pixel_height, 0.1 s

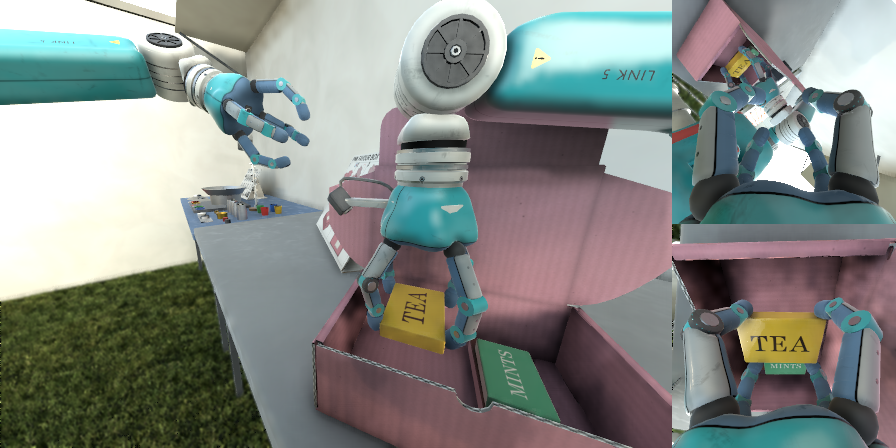R 85 141 205, 1 100 1, 93 -1 36, 78, tips 0 -48 123, 47 0 123, 0 43 123, -43 0 123. L -61 -39 329, 85 48 -24, 28 -2 96, 52, tips 0 33 123, 33 0 123, 0 -33 123, -33 0 123. Base. Head 10 14. Camera 226, 0 25 97, 100 0 0

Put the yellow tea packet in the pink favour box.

R413332052500500500485t500509499i483500497m504485498r513500498 L291136265500500500501t500501500i500500500m500499500r500500500 B500500500
